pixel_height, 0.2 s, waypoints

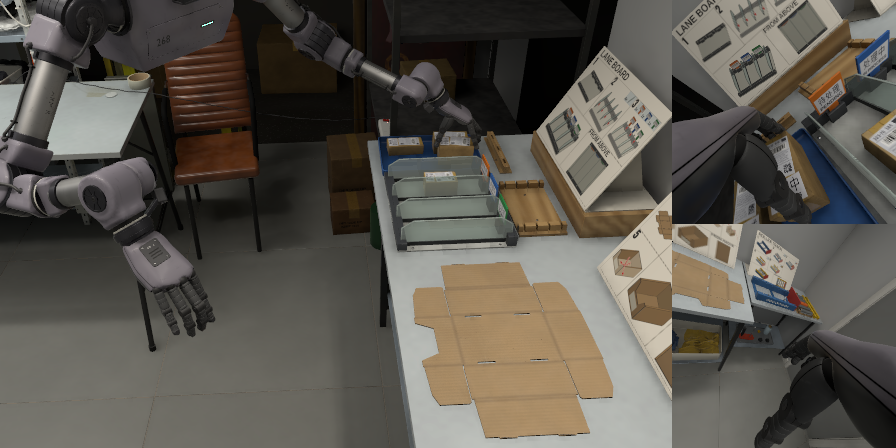R -278 746 799, 0 100 0, 79 0 -62, 96, tips 15 -12 123, 26 105 124, 5 106 125, -16 106 122, -40 102 103. L 329 939 1669, 0 100 0, -100 0 6, 96, tips 14 10 124, 26 -105 125, 5 -102 126, -16 -102 121, -38 -95 107. Base. Camera 1016, -1 59 81, 100 2 0

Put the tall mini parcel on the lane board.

R181304270t500500500 L456134116500500500487t501470504i499517504m500507501r500505501l500500500 B500500500
